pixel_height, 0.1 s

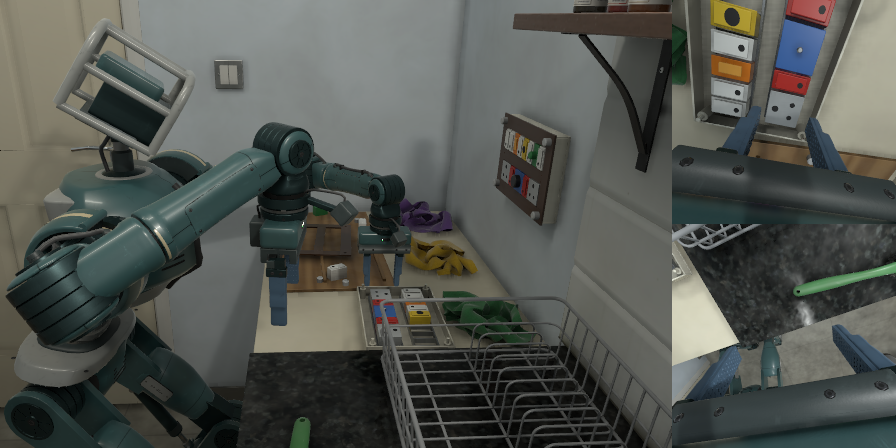R -64 368 678, 0 100 0, -6 0 -100, 110. L 112 546 1082, 0 100 0, -100 0 -4, 54. Base. Camera 617, 1 36 93, 100 -2 0

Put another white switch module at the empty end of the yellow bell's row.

R285293249 L381269095500500500500 B500500500
